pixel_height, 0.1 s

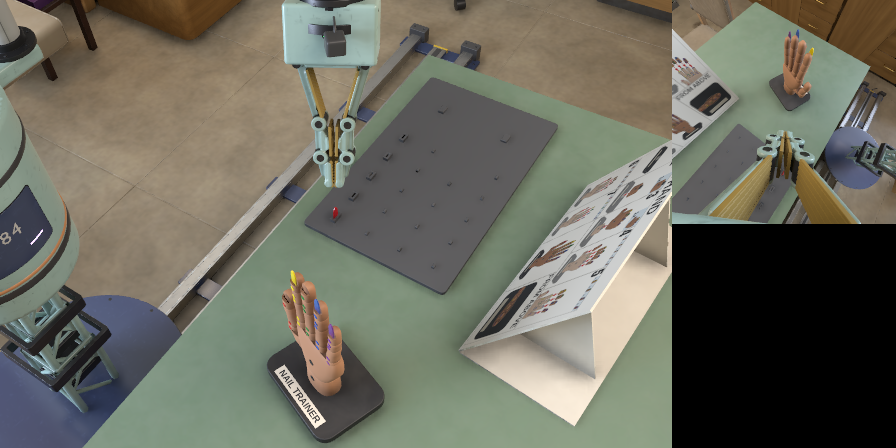R -35 736 696, -3 93 -36, -100 0 9, 1. Base. Camera 968, -4 78 63, 100 5 0

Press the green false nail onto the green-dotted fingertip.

R327183257498486500499 B500500500
